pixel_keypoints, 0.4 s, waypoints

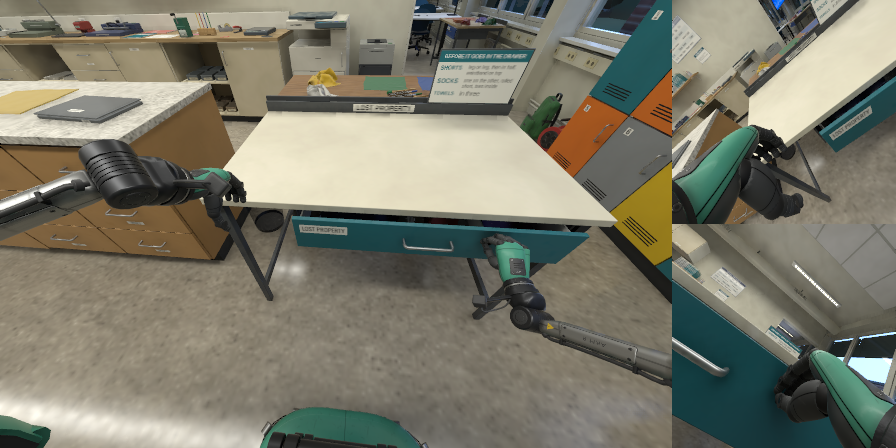R 435 59 649, 10 -25 96, 3 -97 -26, 0, tips 14 42 123, 22 51 125, 4 49 125, -13 51 122, -28 53 109. L -222 -27 483, 3 58 81, -12 81 -58, 63, tips 15 -8 124, 21 -86 125, 4 -86 125, -12 -85 122, -28 -88 109. Base. Head 6 36. Camera 1231, -2 -68 -73

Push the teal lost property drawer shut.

R673549513645531512648518509t500502499i500500500m500500500r500500500l500500500 L369413503389503501404459502t500500500i500500500m500500500r500501500l500501500 B500500500 E499500
